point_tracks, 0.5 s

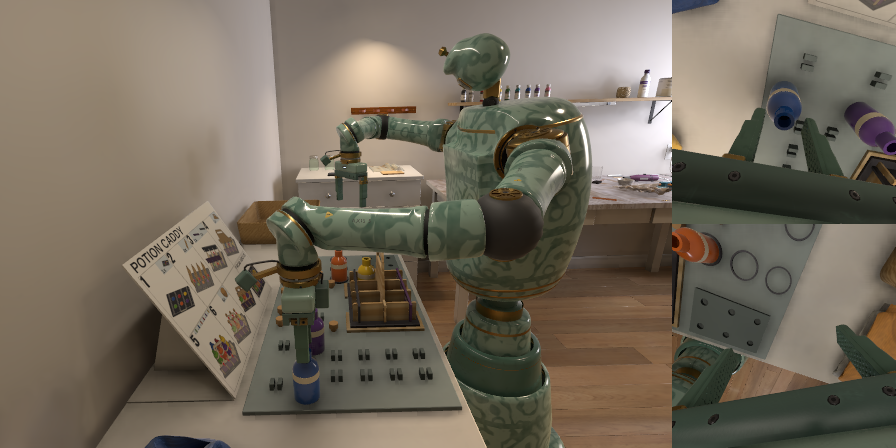R 48 -78 1217, 2 95 30, -58 -23 78, 110. L -54 204 637, 3 95 30, 0 -30 95, 42. Base. Camera 496, -3 -95 -30
0: (349.5, 161.2, 1.182)
1: (362.8, 202.6, 1.167)
2: (337.9, 195.2, 1.268)
10: (299.1, 279.4, 0.601)
11: (304.4, 333.9, 0.666)
12: (301.5, 356.1, 0.607)
base: (0.000, 0.000, 0.000)

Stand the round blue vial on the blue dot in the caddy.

0: (349.6, 161.1, 1.182)
1: (362.9, 202.5, 1.167)
2: (338.0, 195.1, 1.268)
10: (299.9, 287.9, 0.606)
11: (305.0, 341.1, 0.672)
12: (302.2, 363.9, 0.613)
